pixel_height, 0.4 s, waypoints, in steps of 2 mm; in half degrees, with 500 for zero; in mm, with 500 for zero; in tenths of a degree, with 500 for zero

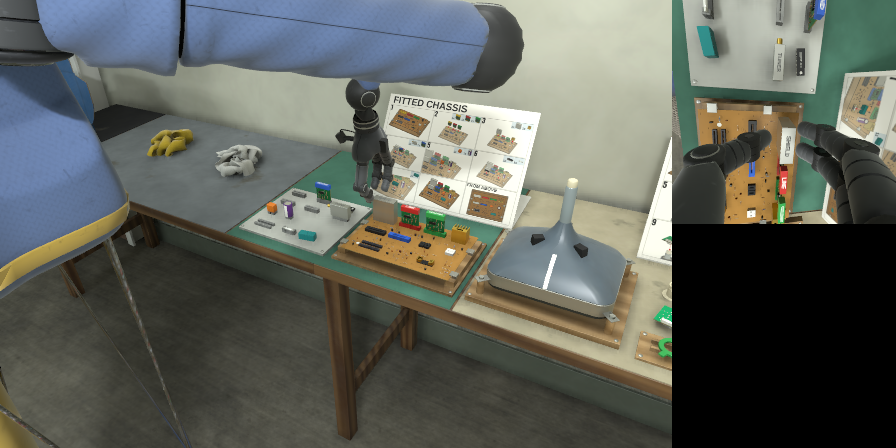R 57 636 1173, 8 99 13, 53 -15 84, 32, tips 0 -28 176, 15 27 178, -15 27 178. Base. Camera 1520, -3 53 85, 100 6 0

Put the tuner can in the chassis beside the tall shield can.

R343186436500500500499t500500500i500500500m500500500 B500500499
